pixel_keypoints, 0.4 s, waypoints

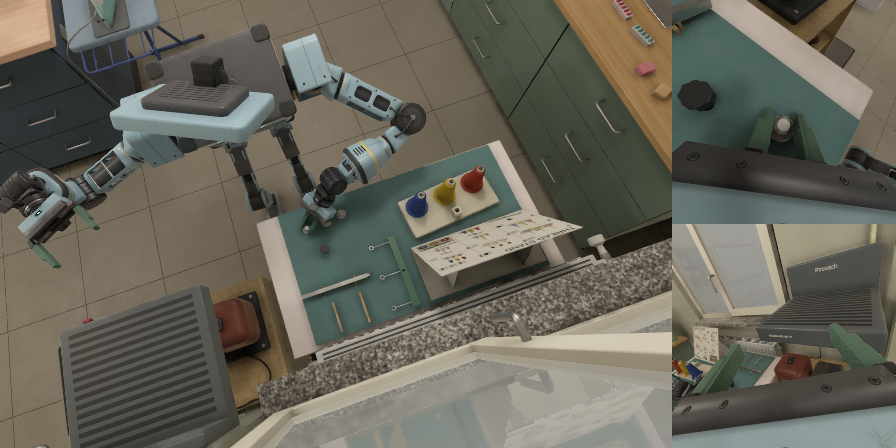R -618 48 893, 75 63 -18, -66 74 -15, 110. L -103 16 1312, -46 73 51, -73 -63 25, 26. Base. Camera 2037, -7 -29 -95

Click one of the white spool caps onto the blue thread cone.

L484466500468502498472508502 B500500500
